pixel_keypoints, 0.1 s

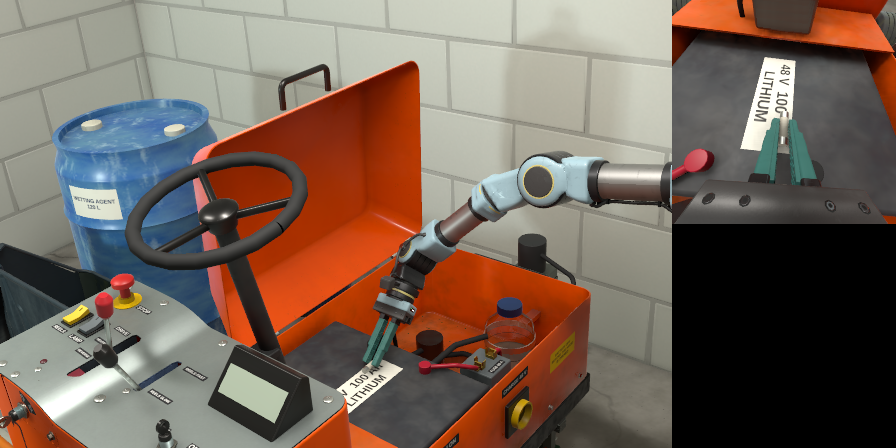R 77 286 1738, -42 89 -18, -76 -23 61, 12. Camera 1060, -9 -89 -45

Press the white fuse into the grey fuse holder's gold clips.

R560611496541690498533686494
